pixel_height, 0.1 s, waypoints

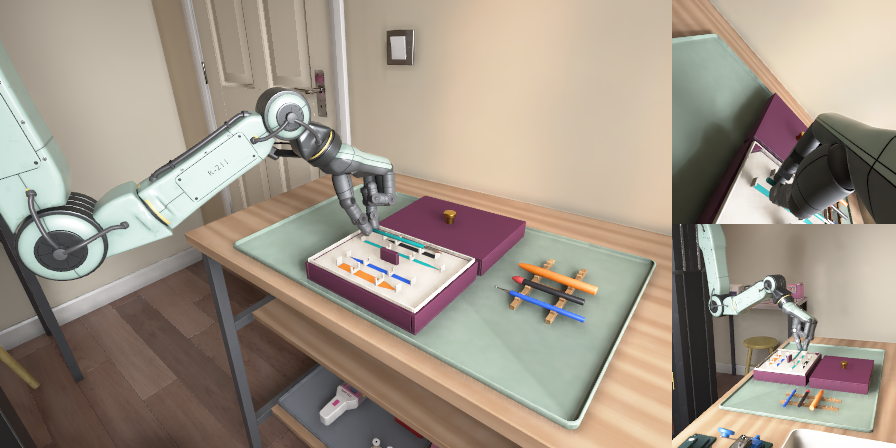R 44 339 677, 21 97 -16, 77 -6 63, 0, tips 20 42 149, 22 61 150, 8 54 78, -13 51 69. Camera 422, -3 45 89, 100 7 0

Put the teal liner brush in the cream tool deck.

R373230066500502499500t501509498i500499499m500499501r500500500
